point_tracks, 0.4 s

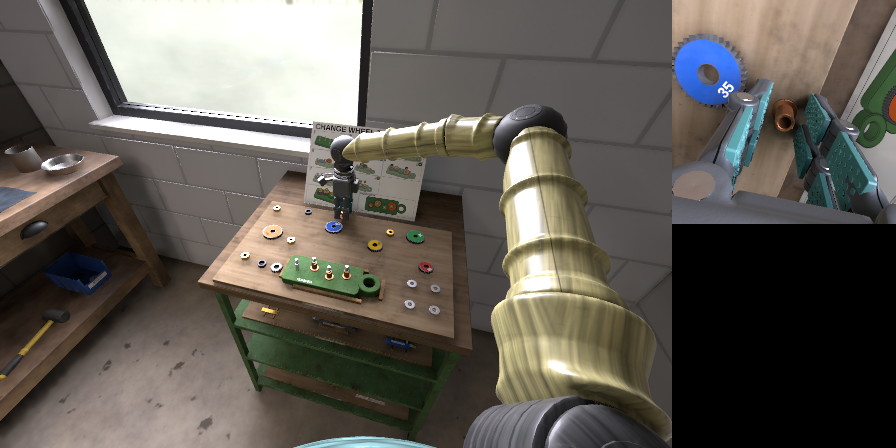R 26 -44 1043, 0 77 64, 27 -61 74, 32. Base. Head -29 40. Camera 674, 0 -77 -64
0: (343.0, 181.1, 0.966)
1: (340.5, 214.9, 1.024)
2: (344.3, 206.2, 1.062)
base: (0.000, 0.000, 0.000)
head: (-0.513, 0.695)

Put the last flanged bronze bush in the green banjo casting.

0: (342.9, 181.1, 0.967)
1: (341.5, 212.2, 1.036)
2: (343.0, 208.9, 1.051)
head: (-0.512, 0.694)
